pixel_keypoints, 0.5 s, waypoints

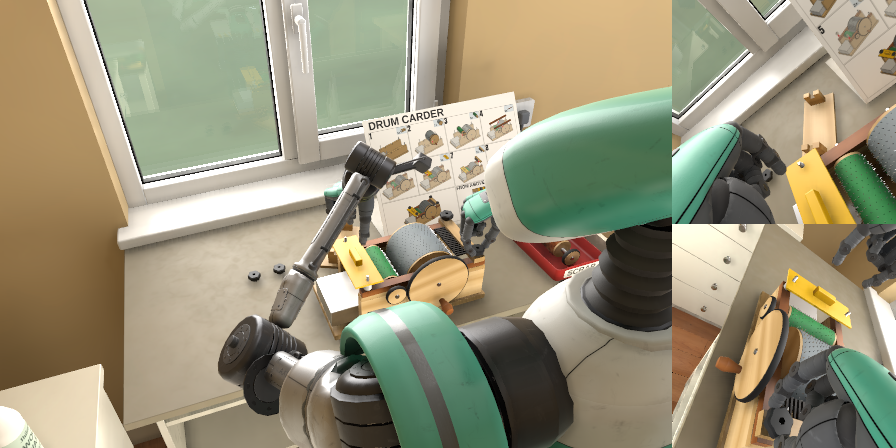R 288 46 1038, 6 80 60, -100 9 -1, 7, tips 4 32 124, 25 63 125, 7 45 70, -9 41 63, -21 40 56. L 39 8 1000, 3 82 58, 32 54 -78, 35, tips 15 -12 124, 15 -81 125, 7 -43 74, -10 -41 66, -21 -39 60. Base. Camera 1655, -5 -80 -59

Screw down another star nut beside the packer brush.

R648459500649531500633534500t497497500i504506501m500500499r500500500l500500500 L519424500524517498513492502t500500500i500500500m500500500r500500499l500500500 B500500500
